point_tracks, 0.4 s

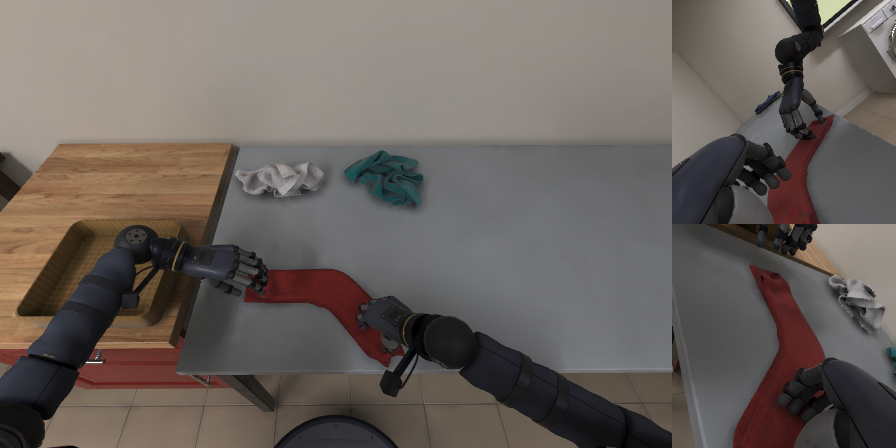R 83 234 654, -2 60 80, -66 -61 44, 46, tips 15 16 124, 21 77 125, 4 78 125, -13 76 122, -28 78 109. L -185 138 654, 47 58 67, -88 23 42, 49, tips 15 -15 124, 21 -79 125, 4 -79 125, -12 -79 122, -28 -82 109. Base. Head 0 52. Camera 1477, 0 -62 -79
0: (382.7, 313.4, 0.558)
1: (385.7, 346.7, 0.640)
2: (363.4, 322.4, 0.669)
3: (0.015, 0.016, 0.124)
4: (0.021, 0.077, 0.125)
5: (0.004, 0.078, 0.125)
6: (-0.013, 0.076, 0.122)
7: (-0.028, 0.078, 0.109)
10: (204.1, 260.4, 0.573)
11: (234.7, 291.0, 0.668)
12: (259.9, 286.3, 0.639)
13: (0.015, -0.015, 0.124)
14: (0.021, -0.079, 0.125)
15: (0.004, -0.079, 0.125)
16: (-0.012, -0.079, 0.122)
17: (-0.028, -0.082, 0.109)
base: (0.000, 0.000, 0.000)
head: (0.002, 0.907)

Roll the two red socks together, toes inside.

0: (381.0, 312.7, 0.563)
1: (376.3, 336.7, 0.655)
2: (369.6, 329.4, 0.664)
3: (0.018, 0.055, 0.113)
4: (0.021, 0.054, 0.120)
5: (0.004, 0.064, 0.122)
6: (-0.013, 0.068, 0.122)
7: (-0.028, 0.069, 0.109)
10: (204.3, 260.3, 0.574)
11: (234.7, 290.9, 0.669)
12: (260.1, 286.1, 0.640)
14: (0.021, -0.080, 0.125)
16: (-0.012, -0.080, 0.122)
